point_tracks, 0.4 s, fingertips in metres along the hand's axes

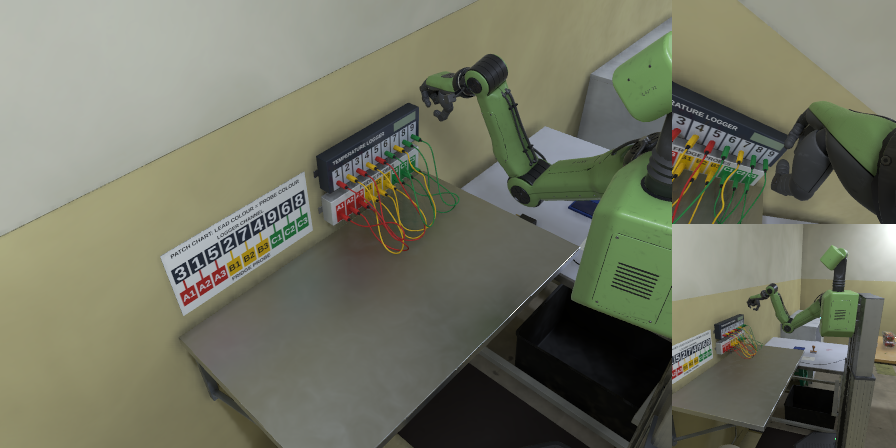R 234 -273 1384, -8 56 83, -48 -75 46, 9, tips 17 30 106, 18 64 108, 7 44 74, -10 41 66. Base. Camera 1030, -8 -76 -65
0: (442.7, 72.5, 1.285)
1: (434.5, 114.7, 1.377)
2: (427.8, 106.8, 1.391)
3 thumb: (0.017, 0.030, 0.106)
4 index: (0.018, 0.064, 0.108)
5 middle: (0.007, 0.044, 0.074)
6 ring: (-0.010, 0.041, 0.066)
base: (0.000, 0.000, 0.000)

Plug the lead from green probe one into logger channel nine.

0: (437.0, 71.1, 1.251)
1: (432.6, 108.6, 1.355)
2: (423.4, 101.5, 1.364)
4 index: (0.018, 0.064, 0.107)
6 ring: (-0.010, 0.041, 0.065)
